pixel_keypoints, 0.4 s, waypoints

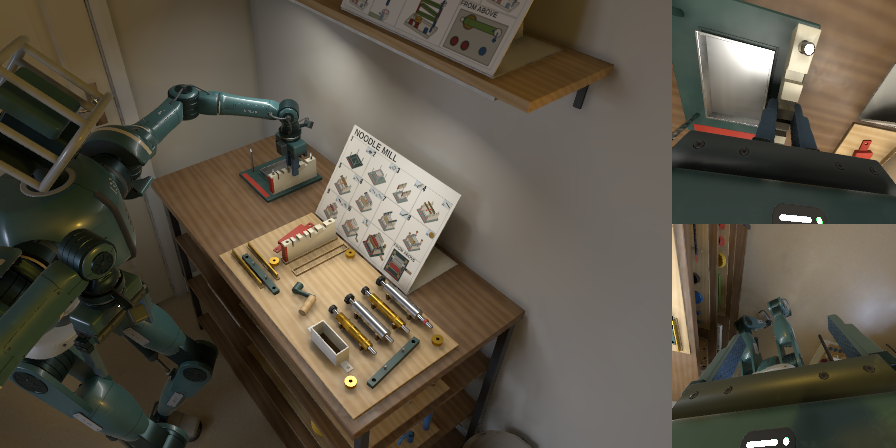R -360 201 901, 0 75 66, -39 60 -69, 110. L -139 -174 1704, 1 76 65, 60 52 -61, 18. Base. Camera 1854, 0 -76 -65

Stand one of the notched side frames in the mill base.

R270605500 L454370500461424497451412503 B500500500
